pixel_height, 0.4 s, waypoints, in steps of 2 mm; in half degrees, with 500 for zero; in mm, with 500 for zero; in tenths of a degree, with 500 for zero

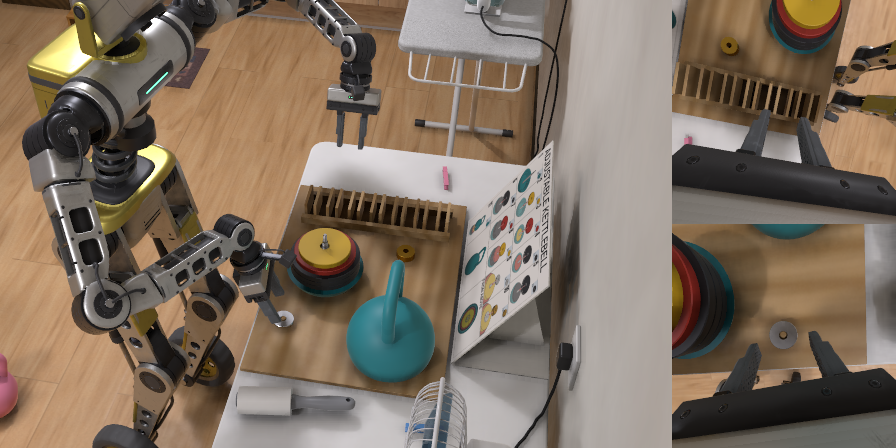R -116 1394 1227, 34 94 -2, -6 0 -100, 62. L 36 1262 1585, -7 93 -36, -98 0 19, 36. Base. Camera 2204, 0 69 72, 100 0 0

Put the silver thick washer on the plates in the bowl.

R282315385 L350141471 B500500500
